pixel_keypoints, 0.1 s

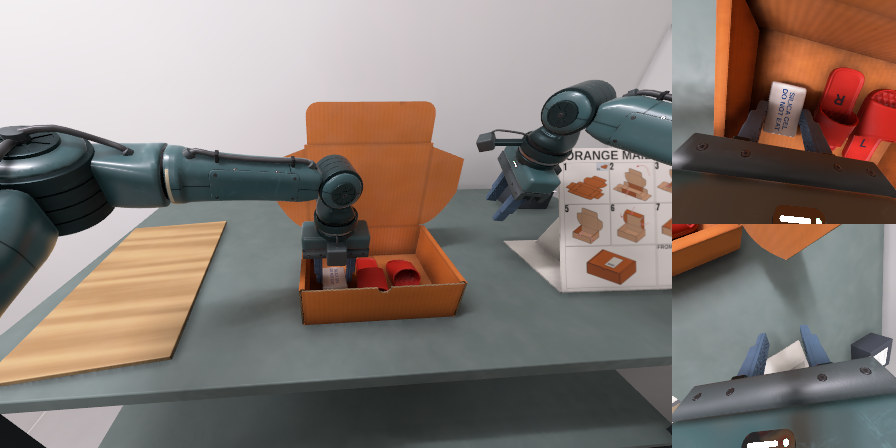R 333 -39 516, -1 59 81, 11 -80 59, 45. L -3 100 488, -2 77 64, 100 -2 6, 46. Base. Head 1 30. Camera 361, 0 -87 -50

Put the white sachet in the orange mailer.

R696401500 L499515517518579515478582514 B500500500
